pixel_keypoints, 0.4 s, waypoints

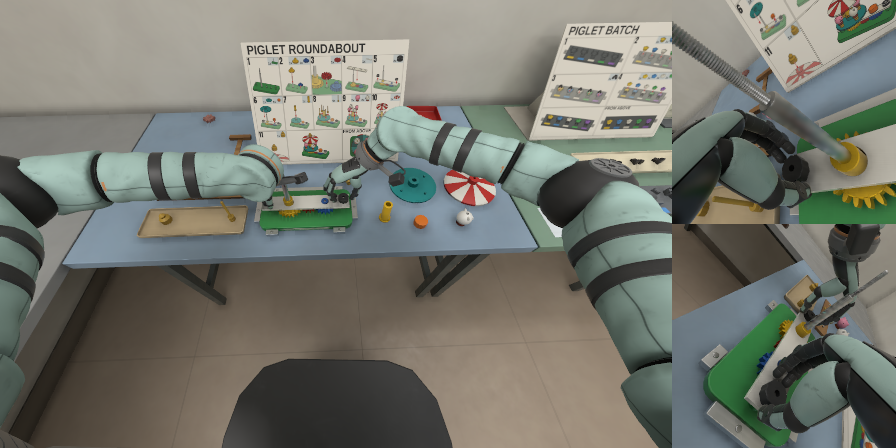R 18 -68 592, 0 55 84, -100 1 -1, 30, tips 12 18 105, 20 61 105, 5 61 105. L -171 -62 588, 0 54 84, 52 72 -46, 31, tips 13 -17 105, 20 -61 105, 5 -61 105. Base. Head 1 46. Camera 517, 0 -54 -84

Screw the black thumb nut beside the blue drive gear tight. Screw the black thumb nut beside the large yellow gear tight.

R509402499514457500499457500t501505500i500495500m501495500 L417406501433470504427454496t500494500i500504500m500504500 B500500500
